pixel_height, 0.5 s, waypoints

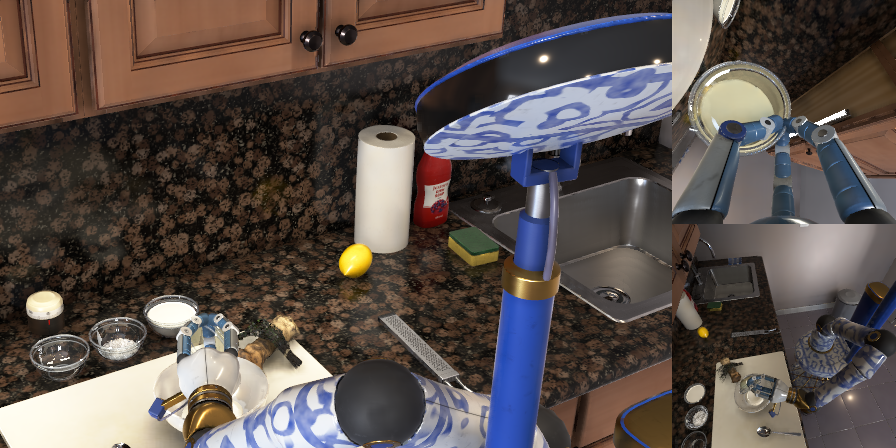R -161 902 1371, -12 -17 98, -8 -98 -18, 0, tips 0 -10 145, 3 3 146, -7 1 146. Camera 1100, 1 47 88, 100 -3 0

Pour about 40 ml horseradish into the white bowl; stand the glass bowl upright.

R204283271526500497528t500521487i471482474m529486475
